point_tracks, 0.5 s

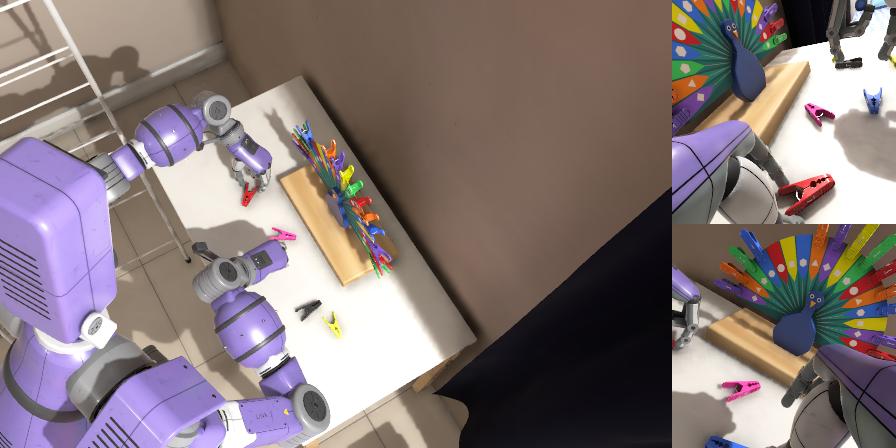R -147 80 1461, -2 21 98, 84 -53 13, 28, tips 16 17 124, 15 76 125, 6 44 74, -10 40 66. L -200 -92 1596, -12 59 80, -94 -33 10, 18, tips 16 -23 125, 15 -67 125, 6 -44 74, -10 -40 66. Base. Camera 1462, 3 -38 -93
0: (262.7, 250.2, 1.344)
1: (258.1, 265.7, 1.458)
2: (277.0, 253.9, 1.464)
3: (0.016, 0.017, 0.124)
4: (0.015, 0.076, 0.125)
5: (0.006, 0.044, 0.074)
6: (-0.010, 0.040, 0.066)
10: (251.7, 150.2, 1.500)
11: (243.5, 181.7, 1.598)
12: (258.3, 186.8, 1.594)
13: (0.016, -0.023, 0.125)
14: (0.015, -0.067, 0.125)
15: (0.006, -0.044, 0.074)
16: (-0.010, -0.040, 0.066)
base: (0.000, 0.000, 0.000)

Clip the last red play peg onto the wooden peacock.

0: (274.7, 290.3, 1.315)
1: (261.1, 293.3, 1.430)
2: (280.7, 281.7, 1.437)
3: (0.015, 0.017, 0.125)
4: (0.015, 0.077, 0.125)
6: (-0.010, 0.040, 0.065)
10: (250.7, 143.9, 1.472)
11: (244.9, 176.5, 1.571)
12: (256.7, 180.2, 1.568)
13: (0.016, -0.031, 0.123)
14: (0.016, -0.058, 0.123)
